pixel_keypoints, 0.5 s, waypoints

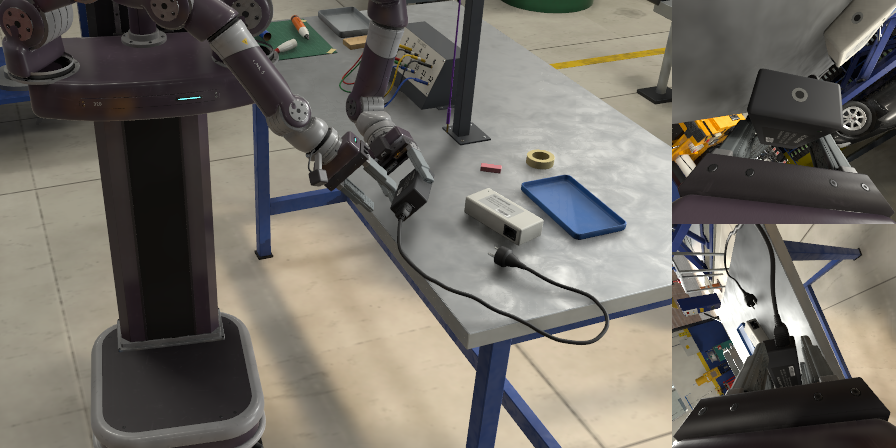R 78 -54 1668, 72 60 35, -69 59 40, 47. L 146 -67 1766, 39 78 -49, 70 -60 -40, 69. Camera 955, 2 -84 -54

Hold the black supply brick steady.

R502403501562446502536479502 L548379500588428501559466498
